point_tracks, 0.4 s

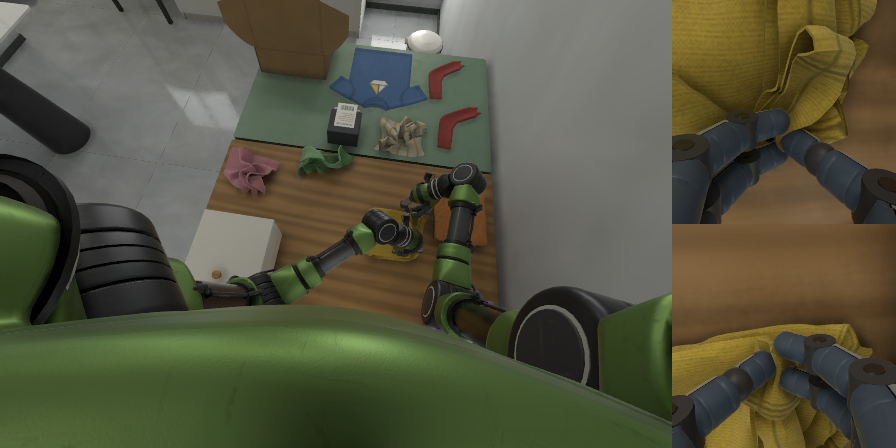R 263 -43 908, -10 39 92, 98 17 3, 0, tips 0 -13 145, 12 3 147, -12 4 146. L 228 88 858, 22 34 91, 96 8 -26, 0, tips 0 7 145, 12 -5 145, -12 -4 147. Base. Camera 871, 0 -36 -93
0: (425.5, 193.5, 0.798)
1: (408.4, 210.0, 0.908)
2: (414.0, 211.0, 0.909)
3: (0.000, -0.013, 0.145)
4: (0.012, 0.003, 0.147)
5: (-0.012, 0.004, 0.146)
10: (406.2, 239.6, 0.748)
11: (408.3, 250.3, 0.855)
12: (402.0, 249.6, 0.860)
13: (0.000, 0.007, 0.145)
14: (0.012, -0.005, 0.145)
15: (-0.012, -0.004, 0.147)
base: (0.000, 0.000, 0.000)

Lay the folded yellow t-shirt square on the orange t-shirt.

0: (425.2, 194.1, 0.801)
1: (408.3, 210.5, 0.911)
2: (414.0, 211.5, 0.912)
3: (0.000, 0.018, 0.126)
4: (0.012, -0.023, 0.131)
5: (-0.012, -0.019, 0.133)
10: (406.1, 240.3, 0.752)
11: (408.4, 250.9, 0.859)
12: (401.9, 250.2, 0.864)
13: (0.000, -0.023, 0.124)
14: (0.012, 0.016, 0.133)
15: (-0.012, 0.023, 0.131)
